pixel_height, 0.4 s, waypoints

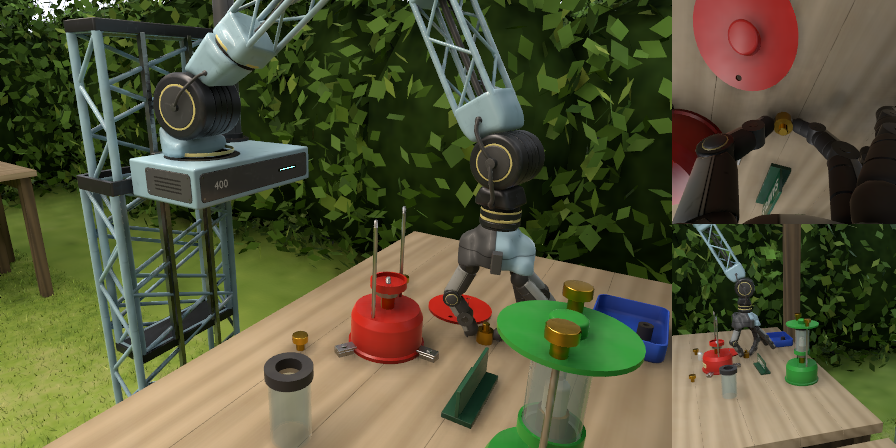R 249 398 686, -1 100 1, 95 1 -30, 22, tips 0 -25 175, 30 119 162, 0 20 178, -30 119 162. Camera 426, 0 31 95, 100 0 0

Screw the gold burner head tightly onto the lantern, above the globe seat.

R485295084500495500485t500510497i500487509m500484494r500487509
